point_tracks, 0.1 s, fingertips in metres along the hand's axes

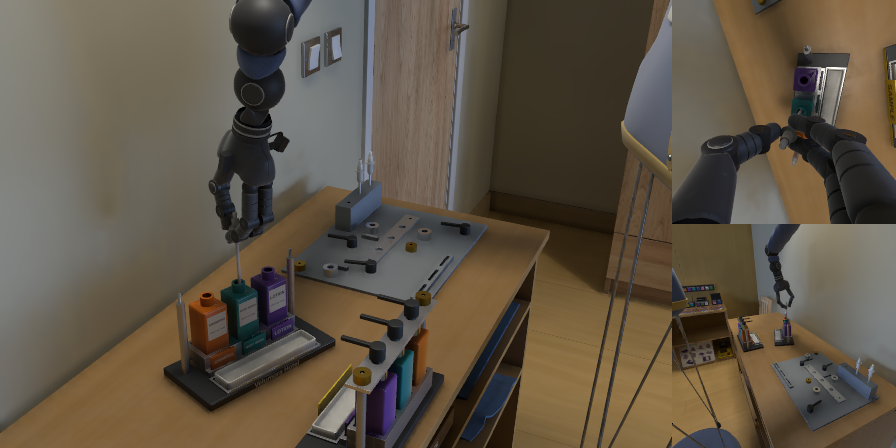R -171 1 1349, -22 79 57, 66 55 -51, 7, tips 0 -15 177, 15 14 177, -15 15 178. Base. Camera 841, 1 -90 -43
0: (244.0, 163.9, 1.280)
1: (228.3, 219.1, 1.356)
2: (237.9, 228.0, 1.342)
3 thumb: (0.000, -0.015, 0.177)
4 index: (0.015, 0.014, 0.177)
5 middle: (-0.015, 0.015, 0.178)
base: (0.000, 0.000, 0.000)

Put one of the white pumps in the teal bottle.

0: (244.0, 166.9, 1.283)
1: (229.6, 223.0, 1.357)
2: (236.6, 229.6, 1.347)
3 thumb: (0.000, -0.013, 0.176)
4 index: (0.015, 0.011, 0.176)
5 middle: (-0.015, 0.013, 0.177)
